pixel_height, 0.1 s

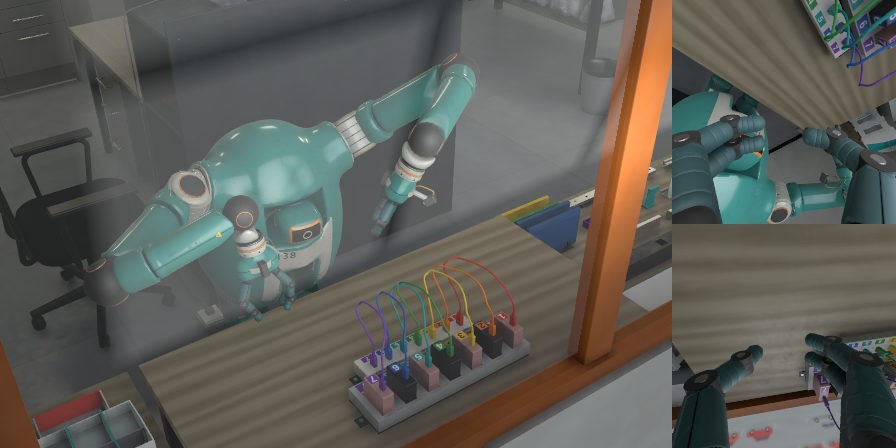R -178 1064 1281, 18 98 -8, 86 -11 50, 46, tips 0 -32 146, 12 31 147, -12 31 147. L 54 959 1420, -44 90 -1, -22 -12 -97, 36, tips 0 27 130, 12 -26 131, -12 -26 130. Base. Camera 1233, -2 55 83, 100 4 0

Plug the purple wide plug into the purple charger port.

done
